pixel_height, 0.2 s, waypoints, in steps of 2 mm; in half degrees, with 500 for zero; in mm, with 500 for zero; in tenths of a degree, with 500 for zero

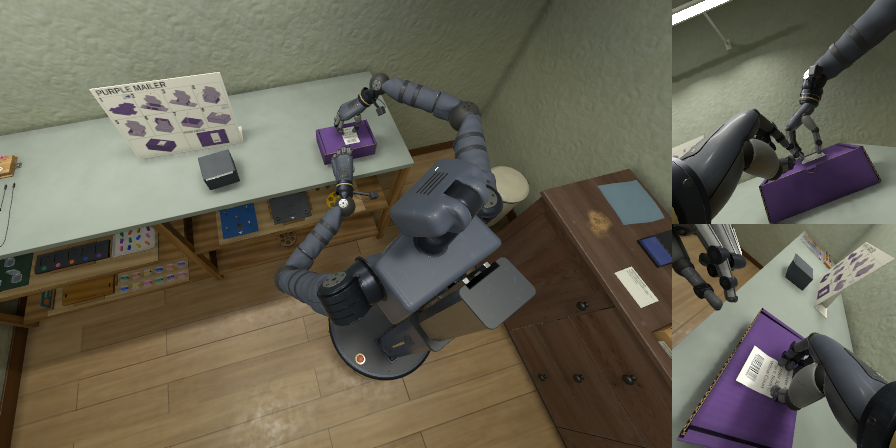R 67 928 876, -1 100 1, -98 -1 -20, 32, tips 15 23 124, 21 69 125, 4 70 125, -13 70 121, -28 72 109. L 65 895 734, 9 42 90, 16 89 -43, 6, tips 15 -32 124, 16 -62 125, 6 -43 74, -10 -40 66, -21 -39 60. Base. Camera 1810, 2 90 44, 100 -2 0

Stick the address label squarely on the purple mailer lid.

R348130439499500499506t499495501i500500500m500501501r500501500l500500500 L348152457500500500501t500500500i500500499m500500500r500500499l500500500 B500500500
